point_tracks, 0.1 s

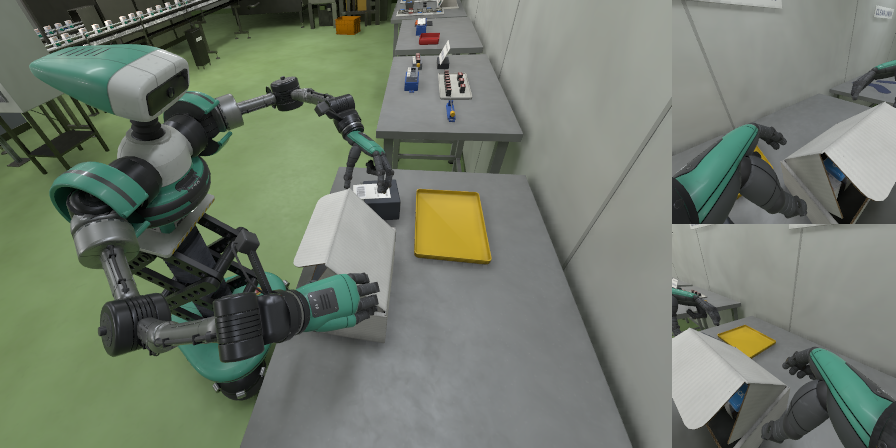R 5 118 548, 10 22 97, 96 -27 -4, 83, tips 15 -2 124, 21 97 126, 4 95 125, -12 96 122, -28 98 106. L 71 -96 779, -8 98 18, -82 -17 54, 83, tips 15 2 125, 23 -96 126, 6 -96 126, -10 -40 66, -22 -39 59. Base. Camera 684, -8 -73 -68
0: (329.6, 289.1, 0.432)
1: (309.5, 297.8, 0.550)
2: (365.9, 282.5, 0.546)
3: (0.015, -0.002, 0.124)
4: (0.021, 0.097, 0.126)
5: (0.004, 0.095, 0.125)
6: (-0.012, 0.096, 0.122)
7: (-0.028, 0.098, 0.106)
10: (368.4, 135.0, 0.758)
11: (345.9, 182.6, 0.807)
12: (382.2, 186.8, 0.751)
13: (0.015, 0.002, 0.125)
14: (0.023, -0.096, 0.126)
15: (0.006, -0.096, 0.126)
16: (-0.010, -0.040, 0.066)
17: (-0.022, -0.039, 0.059)
base: (0.000, 0.000, 0.000)

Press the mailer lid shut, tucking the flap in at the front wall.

0: (315.5, 266.5, 0.419)
1: (305.7, 284.9, 0.536)
2: (357.9, 272.1, 0.527)
3: (0.016, 0.011, 0.125)
4: (0.021, 0.091, 0.126)
5: (0.004, 0.092, 0.125)
6: (-0.013, 0.092, 0.122)
7: (-0.028, 0.093, 0.107)
10: (361.5, 130.4, 0.773)
11: (348.3, 179.3, 0.820)
12: (377.7, 179.2, 0.774)
13: (0.015, -0.008, 0.125)
14: (0.024, -0.086, 0.126)
15: (0.006, -0.085, 0.126)
17: (-0.021, -0.039, 0.059)
